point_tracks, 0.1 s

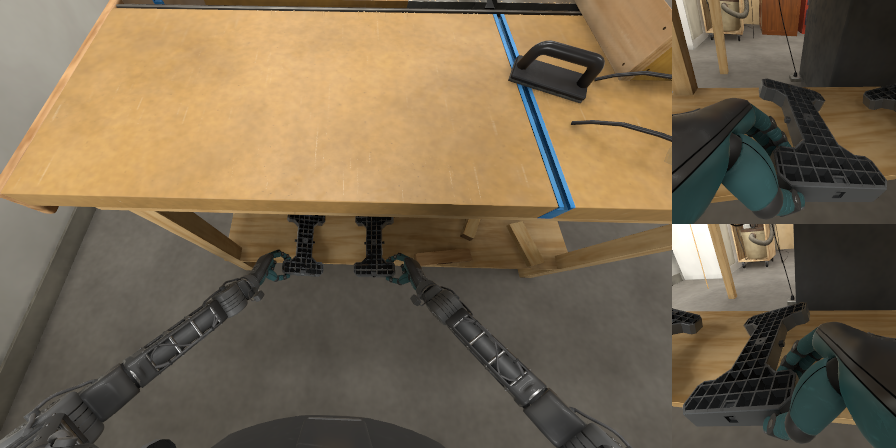R 191 161 839, -60 17 79, 17 -93 33, 44, tips 15 17 124, 23 76 125, 6 77 125, -10 43 56. L -175 152 842, 61 21 77, 9 94 -33, 44, tips 15 -17 124, 23 -76 125, 6 -77 125, -10 -43 56. Base. Camera 1168, 0 -36 -93
0: (418.9, 267.9, 0.745)
1: (388.3, 277.8, 0.829)
2: (390.0, 259.8, 0.850)
3: (0.015, 0.017, 0.124)
4: (0.023, 0.076, 0.125)
5: (0.006, 0.077, 0.125)
6: (-0.010, 0.043, 0.056)
10: (256.4, 263.2, 0.750)
11: (285.7, 275.2, 0.831)
12: (285.4, 257.2, 0.852)
13: (0.015, -0.017, 0.124)
14: (0.023, -0.076, 0.125)
15: (0.006, -0.077, 0.125)
16: (-0.010, -0.043, 0.056)
base: (0.000, 0.000, 0.000)

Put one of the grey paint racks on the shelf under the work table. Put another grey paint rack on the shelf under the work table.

0: (418.4, 266.4, 0.750)
1: (387.7, 274.0, 0.835)
2: (389.1, 260.2, 0.851)
3: (0.017, 0.059, 0.109)
4: (0.022, 0.053, 0.119)
5: (0.005, 0.055, 0.118)
6: (-0.010, 0.042, 0.056)
10: (256.9, 261.9, 0.755)
11: (286.5, 271.3, 0.838)
12: (286.2, 257.6, 0.853)
13: (0.018, -0.059, 0.109)
14: (0.022, -0.053, 0.119)
15: (0.005, -0.056, 0.119)
